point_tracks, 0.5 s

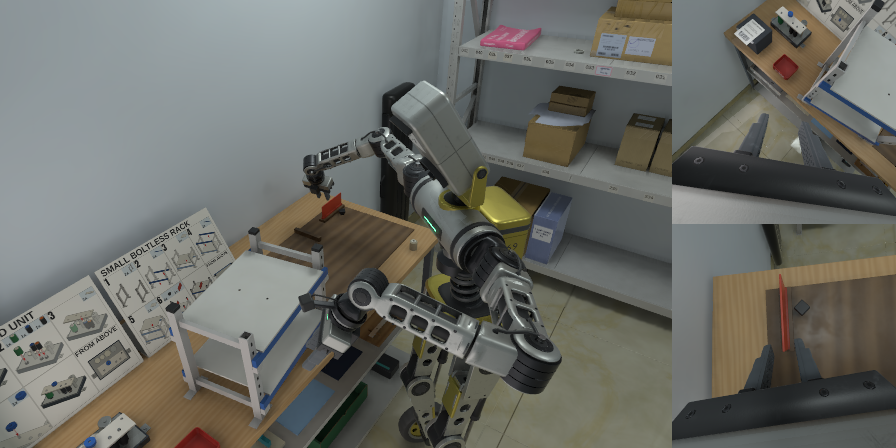R -51 -113 1998, 19 50 85, 90 25 -35, 30. L -49 258 986, -51 69 51, 9 -55 83, 43. Base. Camera 1943, -3 -83 -55
0: (315.8, 177.8, 1.897)
1: (316.9, 193.5, 2.007)
2: (327.9, 196.4, 1.990)
10: (341.5, 317.2, 0.925)
11: (312.1, 340.9, 1.012)
12: (308.1, 365.3, 0.960)
base: (0.000, 0.000, 0.000)

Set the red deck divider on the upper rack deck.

0: (316.3, 177.9, 1.941)
1: (321.1, 192.6, 2.051)
2: (331.0, 195.7, 2.028)
10: (341.3, 317.2, 0.925)
11: (312.0, 341.0, 1.012)
12: (308.0, 365.3, 0.961)
